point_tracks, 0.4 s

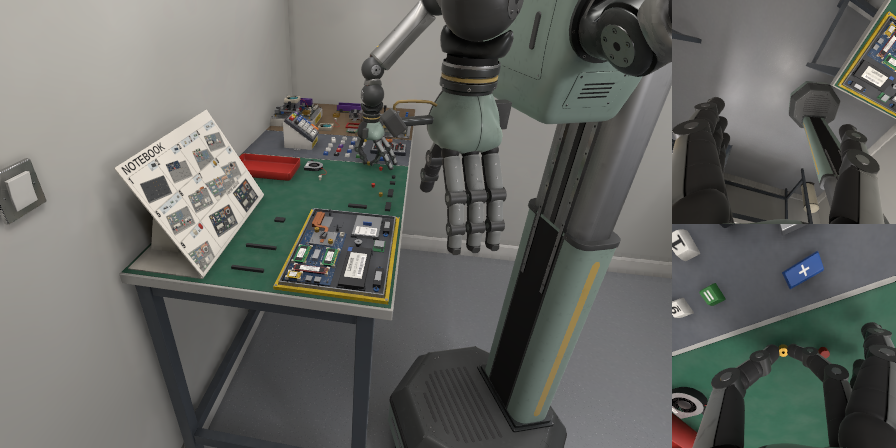R 119 -227 1516, -1 85 52, 90 23 -37, 7, tips 0 -14 145, 23 89 139, 0 11 146, -23 90 140. L 142 -21 536, 0 86 52, -17 -51 84, 126, tips 0 76 145, 23 -74 147, 0 -74 147, -23 -74 147. Base. Camera 620, 0 -85 -52
0: (369.8, 127.0, 1.453)
1: (364.7, 158.9, 1.521)
2: (371.7, 160.3, 1.511)
3: (0.000, -0.014, 0.145)
4: (0.023, 0.089, 0.139)
5: (0.000, 0.011, 0.146)
6: (-0.023, 0.090, 0.140)
10: (462.3, 112.0, 0.474)
11: (426.8, 181.5, 0.598)
12: (473.3, 237.2, 0.474)
13: (0.000, 0.076, 0.145)
14: (0.023, -0.074, 0.147)
15: (0.000, -0.074, 0.147)
16: (-0.023, -0.074, 0.147)
base: (0.000, 0.000, 0.000)

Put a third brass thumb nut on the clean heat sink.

0: (369.1, 116.7, 1.408)
1: (364.7, 150.3, 1.474)
2: (370.1, 151.3, 1.467)
3: (0.000, -0.008, 0.143)
4: (0.023, 0.082, 0.143)
5: (0.000, 0.003, 0.143)
6: (-0.023, 0.090, 0.139)
10: (463.0, 111.7, 0.474)
11: (427.3, 181.3, 0.598)
12: (473.9, 237.0, 0.474)
